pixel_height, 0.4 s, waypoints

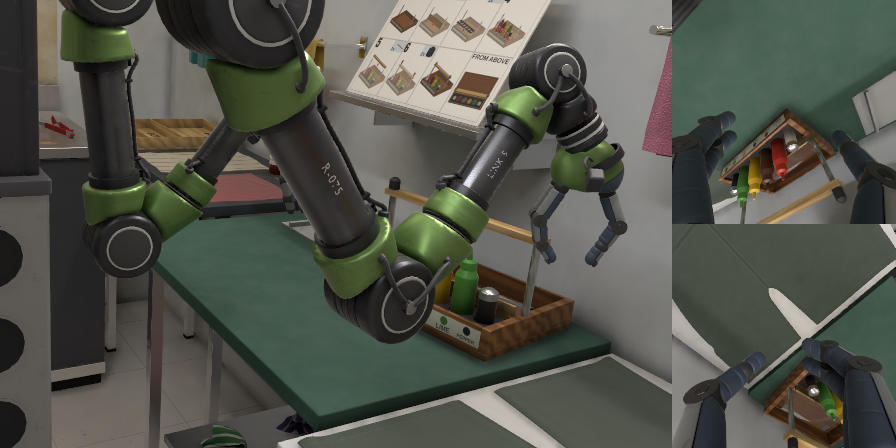R 343 286 937, 0 100 0, -99 0 10, 39, tips 0 -29 146, 12 28 147, -12 28 146. L -28 329 1302, 24 96 14, 12 -17 98, 105, tips 0 62 146, 12 -60 147, -12 -60 147. Base. Camera 532, 3 28 96, 100 -10 0

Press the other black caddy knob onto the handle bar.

R570251246500500500499t500501500i500500500m500499500 L301189202500499500501t500500500i500500500m500500500 B500500500
